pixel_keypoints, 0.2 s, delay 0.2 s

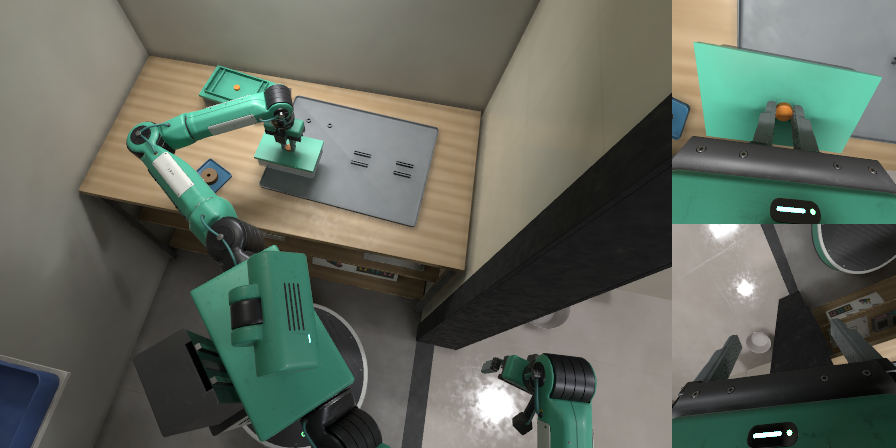R 375 333 855, 1 39 92, -90 -40 18, 110. L -150 -247 1280, 2 39 92, 96 26 -13, 20. Base. Camera 2014, -1 -39 -92

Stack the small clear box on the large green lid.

R701730500 L429299494439339495433337494 B500500500
